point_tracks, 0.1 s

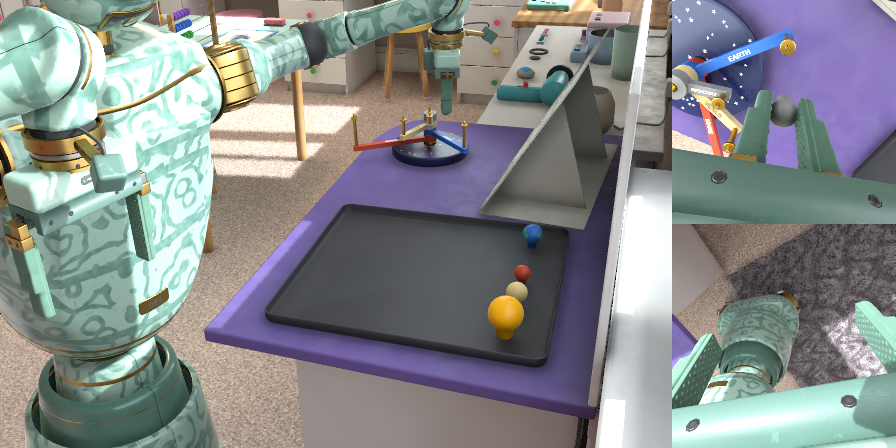R -231 48 741, 5 88 47, -60 40 -70, 110. L 222 -240 1544, 7 87 50, -10 50 -86, 20. Base. Camera 671, -5 -88 -47
0: (69.0, 157.8, 0.685)
1: (147.0, 244.3, 0.787)
2: (36.9, 304.6, 0.696)
10: (445.7, 44.6, 1.484)
11: (445.8, 107.0, 1.526)
12: (445.2, 99.6, 1.561)
base: (0.000, 0.000, 0.000)

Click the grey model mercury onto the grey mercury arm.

0: (68.6, 157.5, 0.685)
1: (146.8, 244.1, 0.786)
2: (36.6, 304.4, 0.696)
10: (438.6, 40.2, 1.521)
11: (438.4, 100.3, 1.568)
12: (438.2, 94.6, 1.595)
